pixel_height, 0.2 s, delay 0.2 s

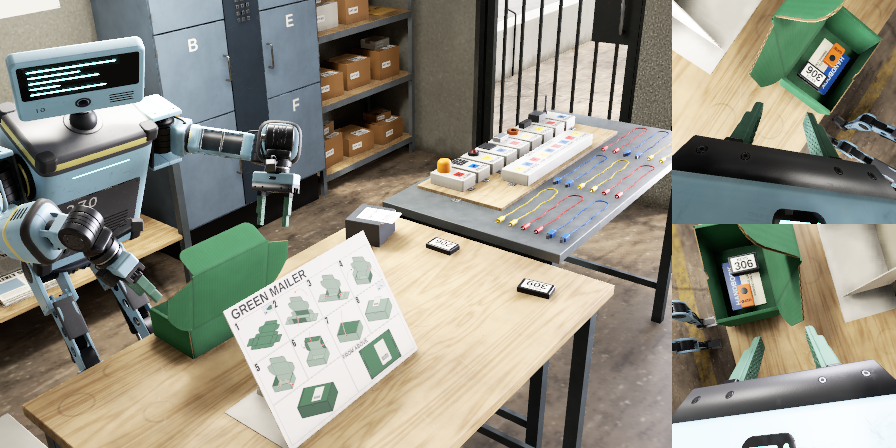R -445 807 1372, 43 87 24, 69 -16 -70, 58. L -200 803 1688, -13 89 -45, -94 3 33, 57. Base. Camera 1021, -2 44 90, 100 5 0

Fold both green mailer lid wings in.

R152295213511496507500 L280223218497522501500 B500500500
